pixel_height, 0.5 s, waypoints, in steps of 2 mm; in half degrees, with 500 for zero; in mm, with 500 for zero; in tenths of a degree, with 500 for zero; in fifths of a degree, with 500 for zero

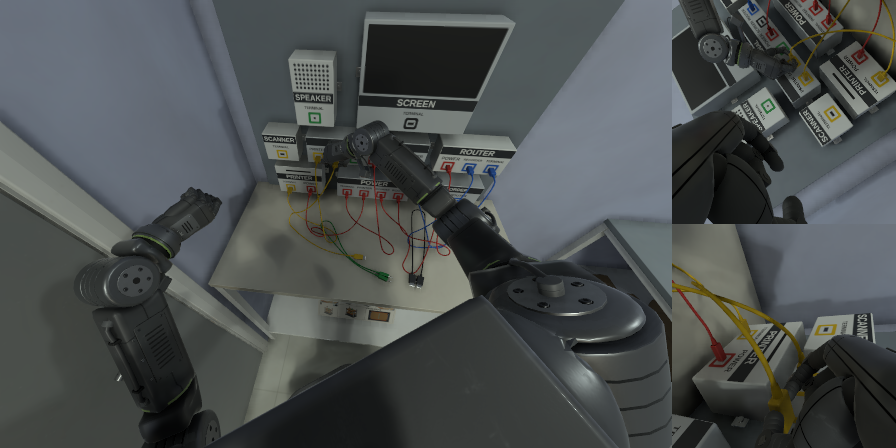R -2 455 598, 6 82 57, -100 1 8, 6, tips 18 26 90, 15 51 91, 5 38 52, -8 36 47, -19 35 42. L -294 337 324, -46 18 87, -88 0 -47, 14, tips 14 -21 90, 14 -58 91, 5 -37 62, -8 -34 55, -18 -33 50. Base. Head -25 52. Camera 1516, 0 79 61, 100 0 0

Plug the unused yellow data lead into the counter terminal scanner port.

R334163531497492493494t499512494i502489494m500500499r500500500l500500501 L193199589500500500501t500500500i500500500m500500500r500499499l500500500 B500500500
